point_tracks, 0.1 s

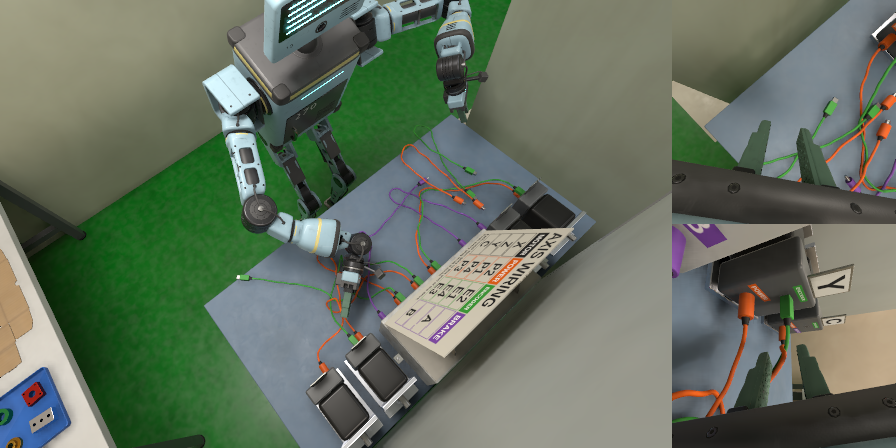R 27 264 1096, -19 97 -14, -13 -17 -98, 30. L 448 -382 1291, 47 47 75, -25 88 -40, 31. Base. Camera 1198, -7 -43 -90
0: (351.5, 271.9, 1.113)
1: (344.9, 311.4, 1.121)
2: (343.2, 312.6, 1.072)
10: (455.6, 88.1, 1.202)
11: (462.4, 119.4, 1.281)
12: (464.1, 108.3, 1.302)
base: (0.000, 0.000, 0.000)

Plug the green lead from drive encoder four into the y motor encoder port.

0: (350.7, 270.5, 1.108)
1: (343.9, 309.6, 1.122)
2: (342.0, 311.4, 1.073)
10: (455.6, 88.2, 1.202)
11: (462.4, 119.5, 1.281)
12: (464.1, 108.3, 1.302)
